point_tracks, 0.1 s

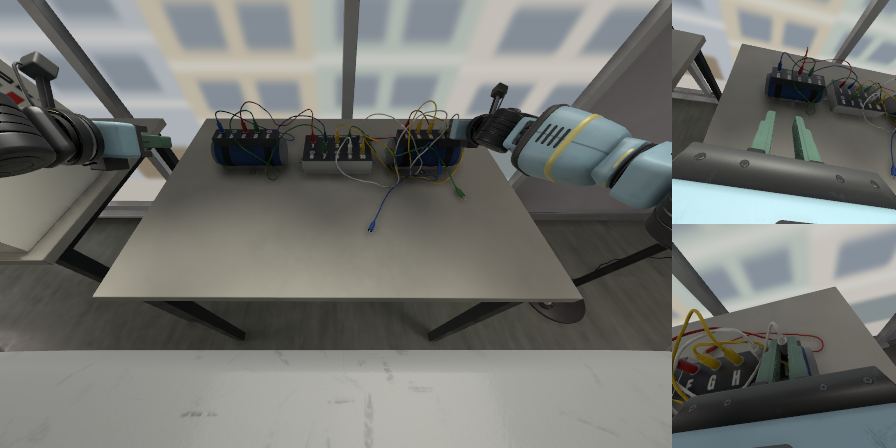R 356 -287 666, 2 -43 90, 100 1 -1, 12. L -346 -158 429, 8 -31 95, 100 7 -6, 25. Base. Head 0 54. Camera 1302, 0 -59 -81
0: (477.3, 128.5, 0.557)
1: (449.5, 126.5, 0.666)
2: (460.1, 126.5, 0.665)
10: (83.1, 137.6, 0.315)
11: (165.9, 141.2, 0.428)
12: (143.4, 139.9, 0.430)
base: (0.000, 0.000, 0.000)
head: (-0.001, 0.944)

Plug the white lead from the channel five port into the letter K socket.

0: (478.1, 127.8, 0.554)
1: (452.0, 125.8, 0.663)
2: (458.8, 125.8, 0.662)
10: (82.9, 138.0, 0.315)
11: (165.7, 141.5, 0.428)
12: (143.2, 140.2, 0.430)
